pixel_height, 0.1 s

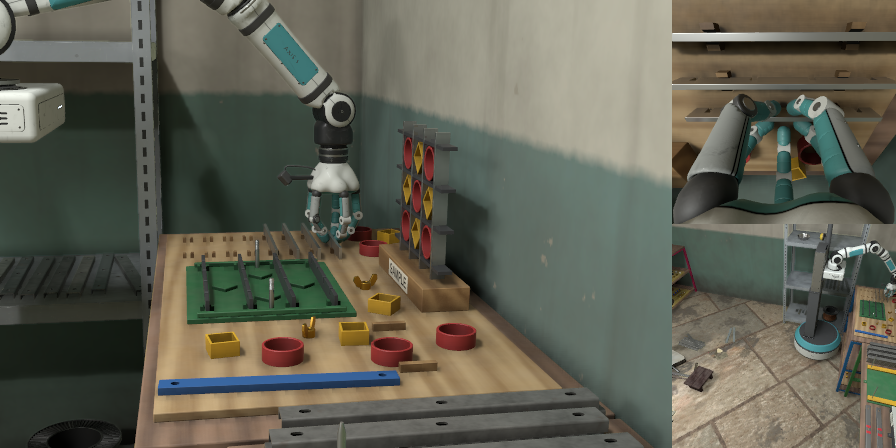R -2 380 1655, 0 100 0, 69 0 72, 25, tips 0 -20 147, 19 -6 147, 12 17 147, -12 17 147, -20 -7 147. Base. Camera 414, 0 21 98, 100 -1 0

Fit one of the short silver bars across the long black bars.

R332233034500500500490t500504500i495502500m497497500r503495500l505502500 B500500500
